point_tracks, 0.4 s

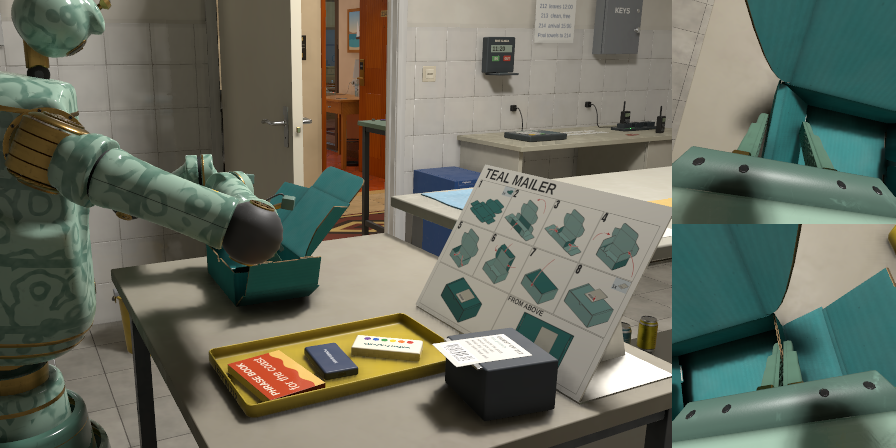R -98 106 1355, 48 79 38, 35 23 -91, 2. L -187 56 1536, 49 79 37, 39 18 -90, 45. Base. Camera 478, 0 -97 -25
0: (253.2, 229.0, 1.309)
1: (283.8, 275.0, 1.365)
2: (286.9, 278.3, 1.345)
10: (221.7, 205.1, 1.492)
11: (255.6, 250.9, 1.507)
12: (247.4, 244.9, 1.566)
base: (0.000, 0.000, 0.000)

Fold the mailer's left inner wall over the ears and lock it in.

0: (253.9, 230.8, 1.311)
1: (283.4, 277.6, 1.366)
2: (286.3, 280.6, 1.348)
10: (221.9, 213.8, 1.475)
11: (254.6, 257.0, 1.520)
12: (247.3, 245.4, 1.567)
